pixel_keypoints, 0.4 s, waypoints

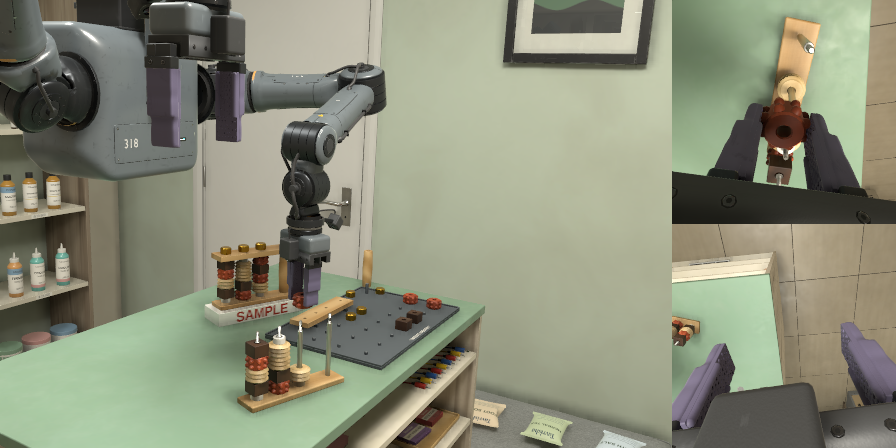R -141 -95 668, -4 98 20, -43 17 -89, 94. L -62 135 1218, -4 98 21, 64 18 -74, 37. Base. Camera 563, 4 -98 -20

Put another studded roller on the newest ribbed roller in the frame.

R363181500 L458518474460616485453611463 B500500500
